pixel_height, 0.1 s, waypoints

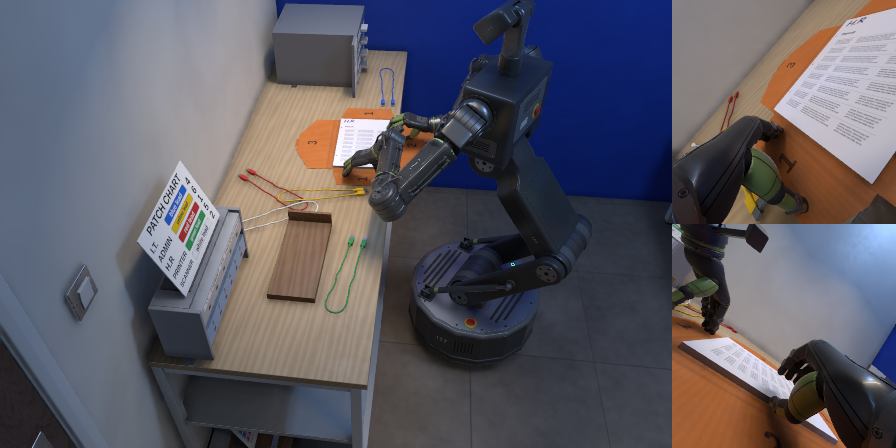R 165 1312 1837, -76 65 6, -65 -76 4, 33, tips 15 20 124, 21 67 125, 4 67 124, -12 64 120, -28 67 109. L 50 1337 1647, -3 100 2, 89 3 -45, 96, tips 15 11 122, 21 -106 124, 4 -105 125, -13 -107 122, -28 -104 102. Base. Camera 1351, -2 69 72, 100 4 0

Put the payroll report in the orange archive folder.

R395133050501499499498t500504500i500501500m500502501r500505501l500504500 L363173019500501500500t501496501i500500500m500502501 B500499500
